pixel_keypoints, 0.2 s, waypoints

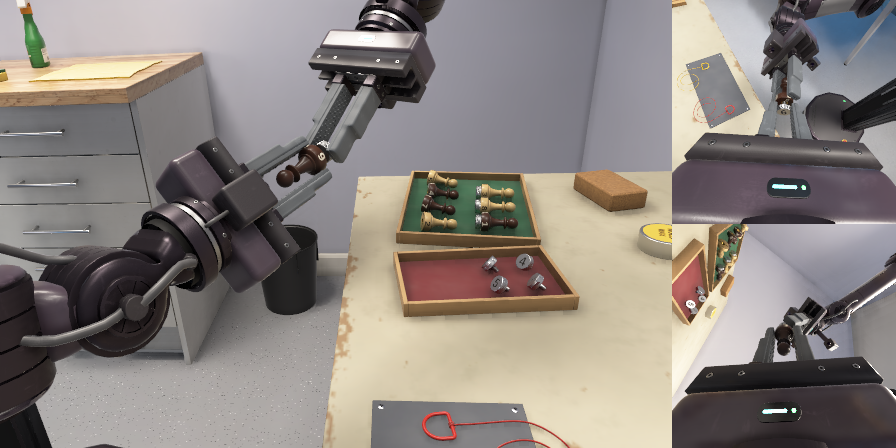R -28 -53 487, 60 -49 63, -59 -80 -6, 26. L -8 -74 504, -45 85 -26, -78 -23 58, 19. Camera 350, -5 -90 -43

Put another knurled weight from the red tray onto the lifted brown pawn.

R369508503474425504463396501 L547233504484376494501381516
